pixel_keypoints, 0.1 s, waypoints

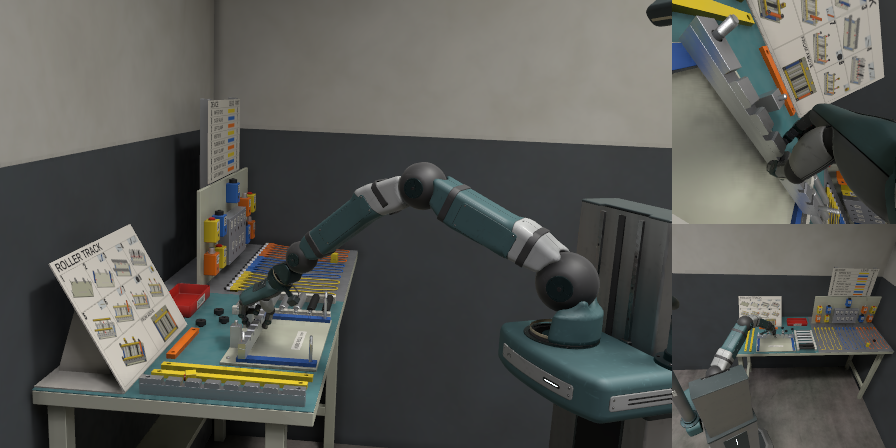R -198 249 1737, -2 82 57, -100 -7 7, 13, tips 15 27 124, 15 67 126, 7 43 70. Base. Camera 628, 4 -98 -19

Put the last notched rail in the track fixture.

R418591500429648500413646500t500500500i500500500m500501503 B500500500
